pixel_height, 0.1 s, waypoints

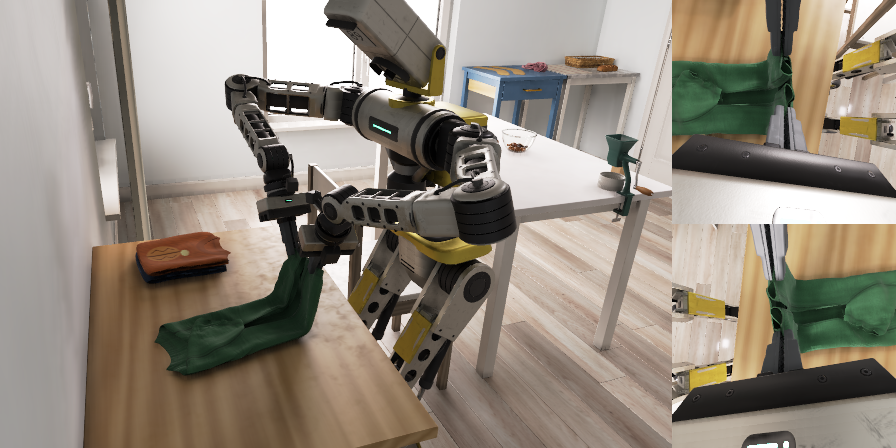R -78 570 1139, 24 87 -44, -79 -9 -61, 4. L -26 570 1059, -24 87 44, 94 9 34, 4. Base. Camera 710, 1 41 91, 100 -3 0

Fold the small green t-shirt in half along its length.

R292248140500499500498 L314266140500500500498 B503500500
